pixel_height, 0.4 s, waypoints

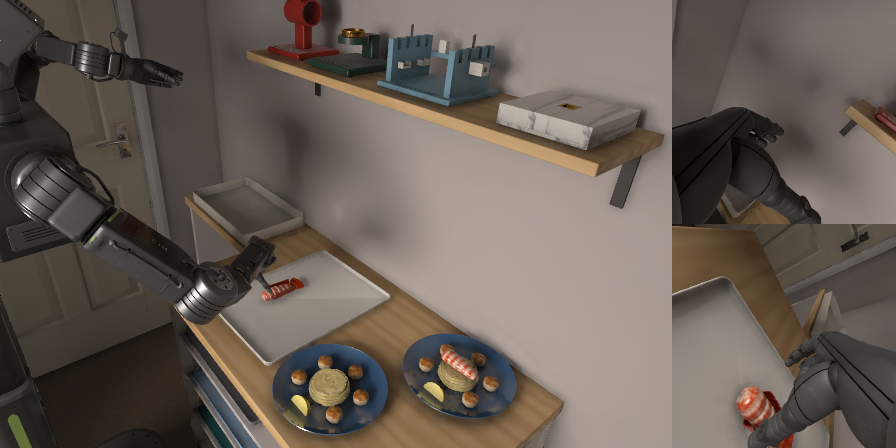R -196 830 1123, 28 93 22, -63 0 78, 54, tips 13 -8 104, 13 81 105, 5 36 63, -8 34 56, -18 33 51. L -411 298 1288, 93 36 8, 13 -11 -99, 81, tips 13 10 103, 18 -89 104, 3 -89 105, -11 -90 102, -24 -88 86. Base. Camera 903, 1 49 87, 100 -3 0

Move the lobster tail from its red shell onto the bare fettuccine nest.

R262285055500500500477t500518487i500489488m500500500r500500500l500500499 L175076605
